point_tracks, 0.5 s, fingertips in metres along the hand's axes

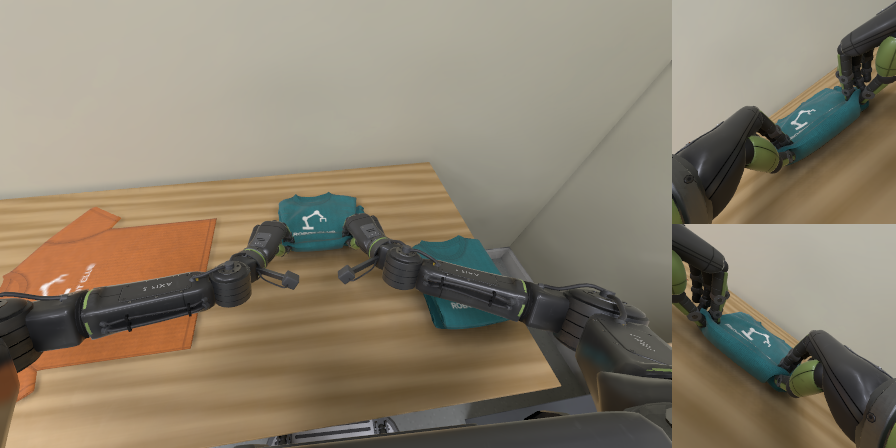R 29 35 691, -26 24 94, -29 -94 17, 3, tips 13 36 125, 18 54 126, 4 54 126, -13 47 122, -27 49 110. L -121 48 677, 20 21 96, -12 97 -19, 2, tips 16 -35 125, 21 -52 126, 4 -52 126, -13 -47 121, -28 -49 109. Base. Head -5 50. Camera 593, 0 -64 -77
0: (362.4, 225.6, 0.579)
1: (347.5, 240.5, 0.689)
2: (344.9, 232.3, 0.693)
3 thumb: (0.013, 0.036, 0.125)
4 index: (0.018, 0.054, 0.126)
5 middle: (0.004, 0.054, 0.126)
6 ring: (-0.013, 0.047, 0.122)
7 little: (-0.027, 0.049, 0.110)
10: (266.9, 233.5, 0.563)
11: (286.9, 246.2, 0.675)
12: (288.3, 237.5, 0.680)
13 thumb: (0.016, -0.035, 0.125)
14 index: (0.021, -0.052, 0.126)
15 middle: (0.004, -0.052, 0.126)
16 ring: (-0.013, -0.047, 0.121)
17 little: (-0.028, -0.049, 0.109)
base: (0.000, 0.000, 0.000)
head: (-0.088, 0.872)

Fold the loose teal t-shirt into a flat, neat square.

0: (361.6, 237.6, 0.583)
1: (347.7, 248.2, 0.696)
2: (345.3, 241.0, 0.698)
3 thumb: (0.017, 0.059, 0.116)
4 index: (0.019, 0.038, 0.120)
5 middle: (0.005, 0.048, 0.123)
7 little: (-0.027, 0.050, 0.109)
10: (269.9, 245.7, 0.567)
11: (288.2, 254.2, 0.682)
12: (289.6, 246.5, 0.685)
13 thumb: (0.017, -0.061, 0.116)
14 index: (0.020, -0.037, 0.120)
15 middle: (0.005, -0.045, 0.122)
16 ring: (-0.013, -0.046, 0.121)
17 little: (-0.027, -0.049, 0.109)
head: (-0.090, 0.872)
